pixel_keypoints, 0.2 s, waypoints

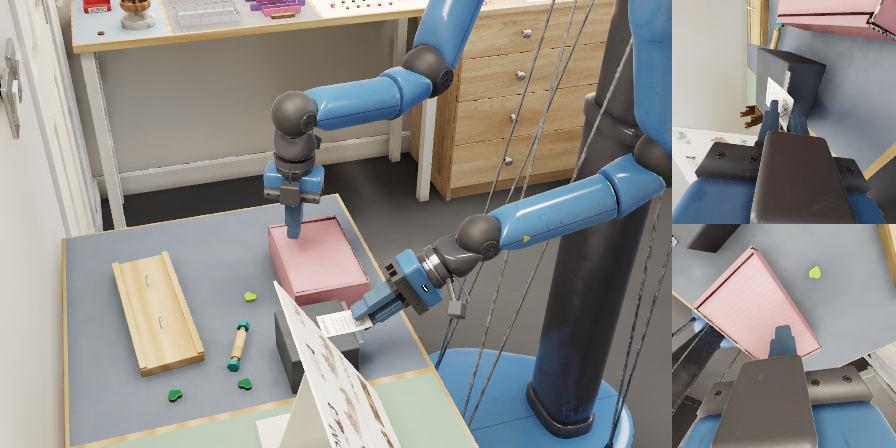R -74 9 1364, -3 82 56, -99 -11 10, 0. L 43 146 1240, -82 56 10, 50 62 60, 17. Base. Camera 914, 0 -82 -57

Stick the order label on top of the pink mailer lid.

R458419500 L588573500529640496522629504 B500500500
